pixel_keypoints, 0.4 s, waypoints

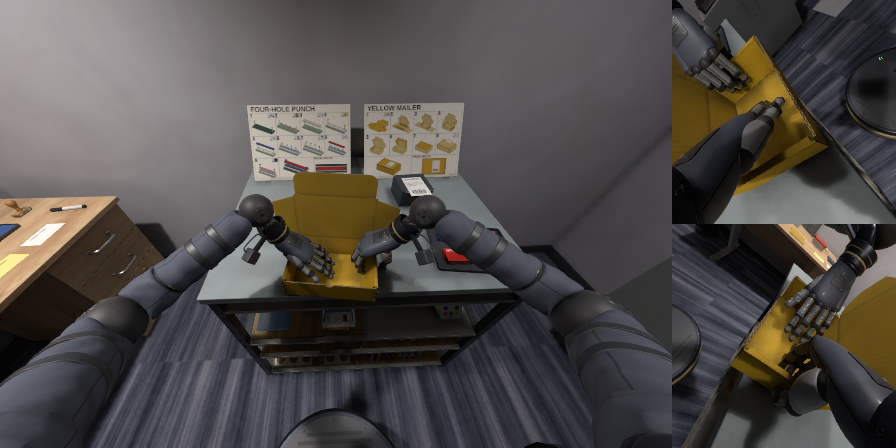R 98 123 609, 5 72 69, -100 -2 10, 26, tips 15 31 123, 21 72 125, 4 73 125, -12 71 122, -27 69 109. L -112 134 628, -20 68 70, -98 -19 -10, 26, tips 56 -104 74, 27 -143 97, 5 -148 108, -17 -145 97, -40 -123 85. Base. Head -2 44. Camera 1410, 0 -72 -69

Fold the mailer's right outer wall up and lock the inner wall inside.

R538522499540565500529565498t500502500i500496499m500498500r500499500l500500500 L466537523450573512462577514t499500500i500500500m499504503r500500500l500499499 B500500500
